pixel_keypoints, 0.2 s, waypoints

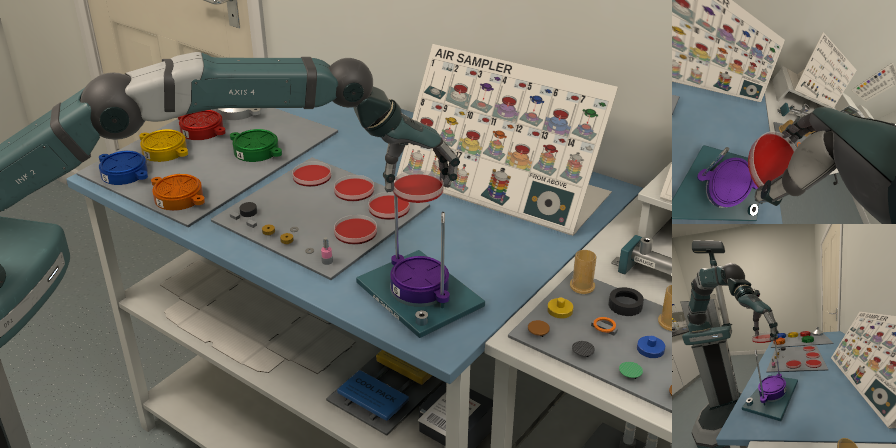R 139 -74 1584, 5 82 57, 98 -15 12, 81, tips 15 -1 125, 21 95 126, 4 95 125. Base. Camera 1085, -6 -83 -56

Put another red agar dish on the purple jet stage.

R580353505556451506604440505t500510501i500494501m500497500 B501500500
